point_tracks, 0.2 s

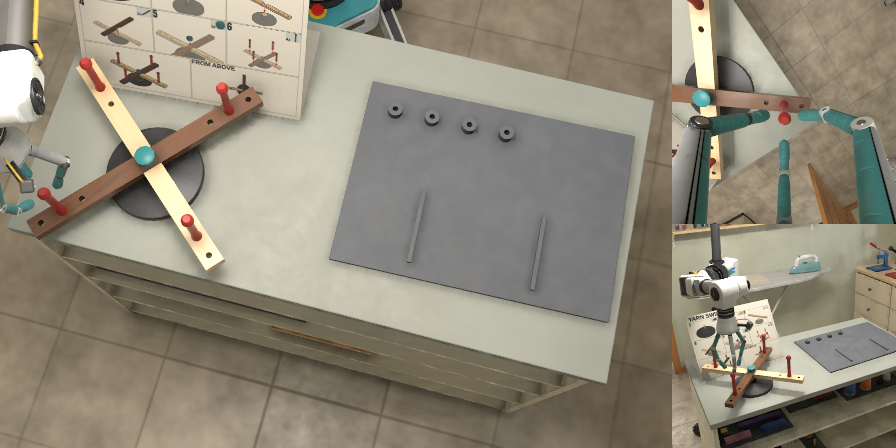R -473 -59 1298, 0 30 95, -99 16 -5, 44, tips 0 -28 199, 24 14 199, -24 14 199. Base. Camera 1422, -1 -29 -96
0: (7.8, 156.8, 1.183)
1: (56.6, 182.4, 1.300)
2: (16.1, 188.6, 1.296)
3: (0.000, -0.028, 0.199)
4: (0.024, 0.014, 0.199)
5: (-0.024, 0.014, 0.199)
base: (0.000, 0.000, 0.000)

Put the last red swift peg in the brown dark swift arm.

0: (11.7, 137.6, 1.132)
1: (62.0, 166.0, 1.248)
2: (19.5, 172.4, 1.245)
5: (-0.025, 0.014, 0.199)
